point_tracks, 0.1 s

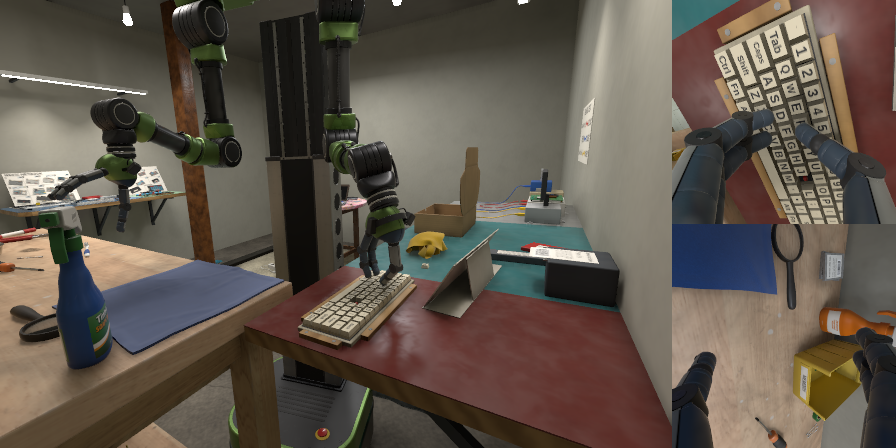R -556 -29 738, -24 88 -40, -36 -47 -81, 126, tips 0 -75 146, 12 74 147, -12 74 147. L 89 106 687, -7 92 38, 54 35 -76, 20, tips 0 19 146, 12 -18 147, -12 -18 146. Base. Camera 296, -4 -98 -21
0: (118.3, 167.5, 0.787)
1: (120.0, 225.0, 0.797)
2: (57.9, 192.8, 0.679)
3: (0.000, -0.075, 0.146)
4: (0.012, 0.074, 0.147)
5: (-0.012, 0.074, 0.147)
10: (384.5, 220.7, 0.642)
11: (383.3, 277.5, 0.672)
12: (371.1, 268.6, 0.703)
13: (0.000, 0.019, 0.146)
14: (0.012, -0.018, 0.147)
15: (-0.012, -0.018, 0.146)
base: (0.000, 0.000, 0.000)

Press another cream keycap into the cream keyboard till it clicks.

0: (118.4, 167.5, 0.787)
1: (120.0, 225.0, 0.798)
2: (57.9, 192.8, 0.679)
10: (384.6, 225.5, 0.645)
11: (382.7, 281.8, 0.675)
12: (370.5, 272.5, 0.706)
13: (0.000, 0.020, 0.146)
